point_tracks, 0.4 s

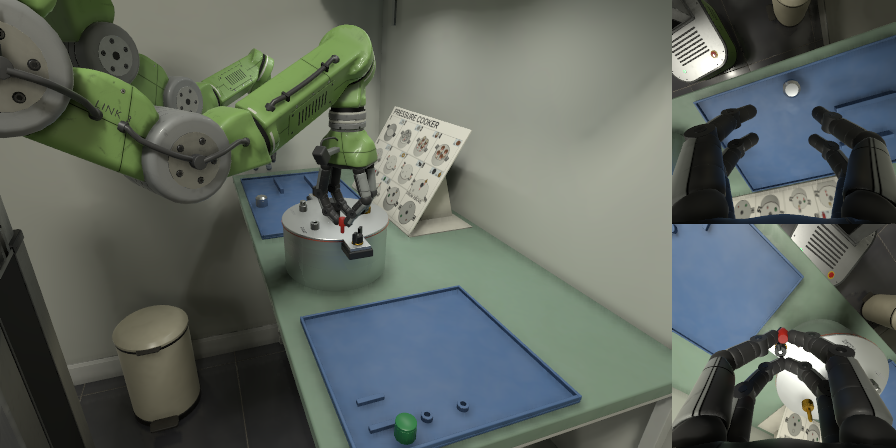R 20 -16 718, 1 92 40, -87 -19 46, 6, tips 19 -11 145, 18 10 145, -18 5 145, -18 -4 146. L -205 -180 1182, 0 91 41, 1 -41 91, 61, tips 19 38 146, 18 -39 147, -18 -39 146, -18 39 146. Base. Camera 465, -1 -91 -41
0: (346.4, 145.5, 0.671)
1: (353.0, 215.1, 0.713)
2: (339.9, 212.4, 0.724)
3: (0.019, -0.011, 0.145)
4: (0.018, 0.010, 0.145)
5: (-0.018, 0.005, 0.145)
6: (-0.018, -0.004, 0.146)
10: (260.3, 117.8, 1.133)
11: (266.0, 156.7, 1.219)
12: (261.1, 164.3, 1.145)
13: (0.019, 0.038, 0.146)
14: (0.018, -0.039, 0.147)
15: (-0.018, -0.039, 0.146)
16: (-0.018, 0.039, 0.146)
base: (0.000, 0.000, 0.000)

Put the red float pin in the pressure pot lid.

0: (322.6, 135.0, 0.759)
1: (327.7, 197.0, 0.804)
2: (319.0, 195.3, 0.813)
3: (0.018, 0.016, 0.129)
4: (0.019, -0.031, 0.116)
5: (-0.018, -0.033, 0.115)
6: (-0.018, 0.038, 0.112)
10: (260.3, 117.9, 1.133)
11: (266.0, 156.7, 1.219)
12: (261.1, 164.3, 1.145)
13: (0.019, 0.039, 0.147)
